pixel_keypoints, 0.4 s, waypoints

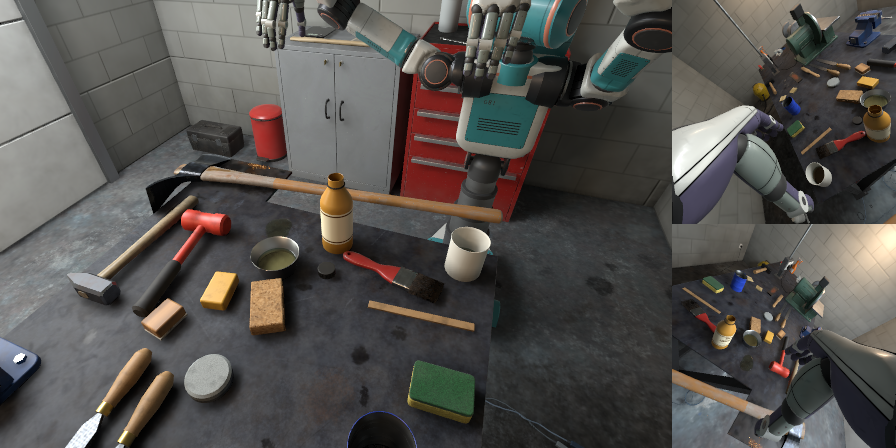R -99 -409 799, 2 76 65, -37 61 -70, 93, tips 15 -10 122, 21 103 119, 4 105 123, -13 105 119, -28 101 98. L 226 -265 588, 2 76 65, 37 -61 70, 93, tips 15 10 122, 21 -103 119, 4 -105 123, -13 -106 119, -28 -102 98. Camera 595, -2 -76 -65

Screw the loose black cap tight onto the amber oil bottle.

R444146511459236492441247498t500514500i500487504m500486500r500486500l500491505 L659144504633254510624287512
